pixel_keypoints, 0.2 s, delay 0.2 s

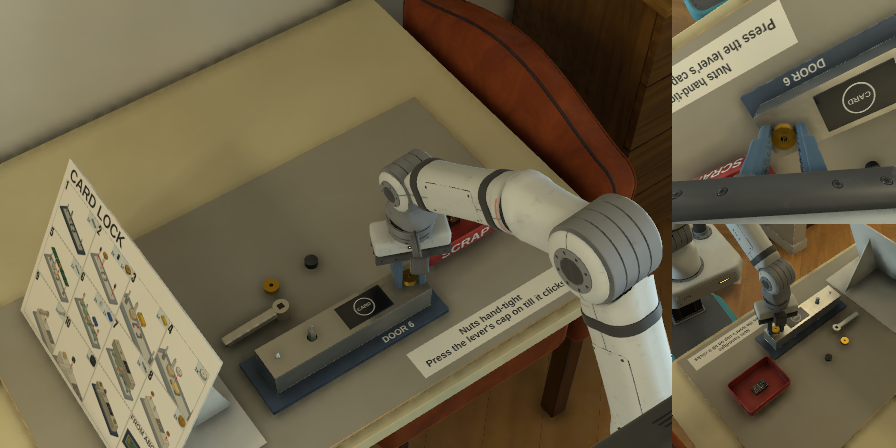R 111 80 1697, 4 62 78, -98 17 -8, 25. Camera 2261, -3 -61 -79

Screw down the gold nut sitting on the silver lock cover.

R573503500581584495562569505
